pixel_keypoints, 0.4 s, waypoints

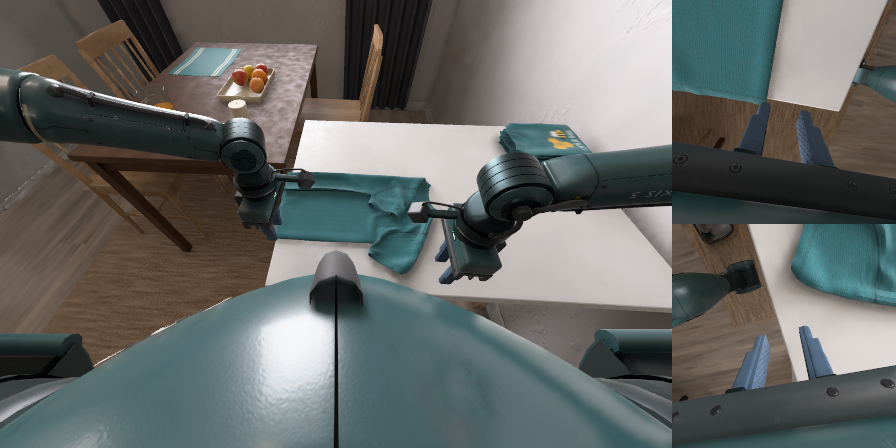R 203 82 433, 1 59 81, 9 -80 59, 34. L -135 9 507, 0 58 81, -9 81 -58, 31. Base. Head 0 54. Camera 1284, 0 -58 -81

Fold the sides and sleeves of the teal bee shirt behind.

R584505700570569664567536653 L432451652441514629445489622 B500500500
